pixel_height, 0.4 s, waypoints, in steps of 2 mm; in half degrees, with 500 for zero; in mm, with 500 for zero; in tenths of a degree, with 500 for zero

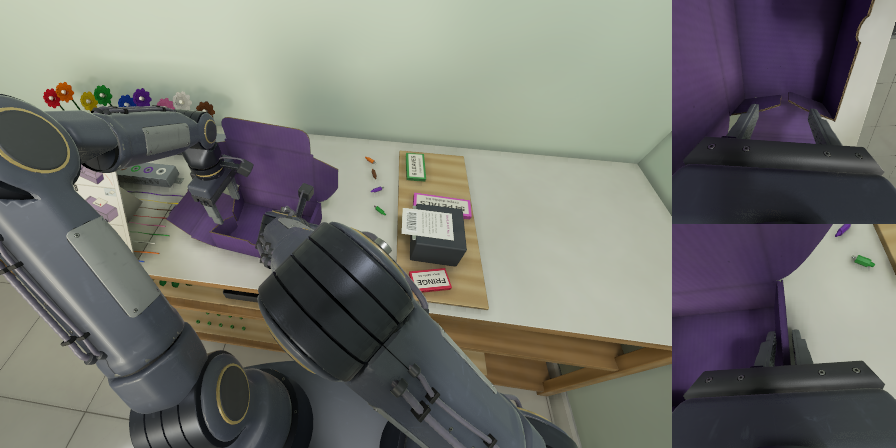R -61 608 433, 17 79 60, 96 0 -27, 23. L -267 570 479, 0 100 1, -29 1 -96, 72. Base. Camera 1403, 0 80 60, 100 0 0

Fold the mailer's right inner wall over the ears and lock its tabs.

R314231397505500498477 L226209411499500500502 B500500500
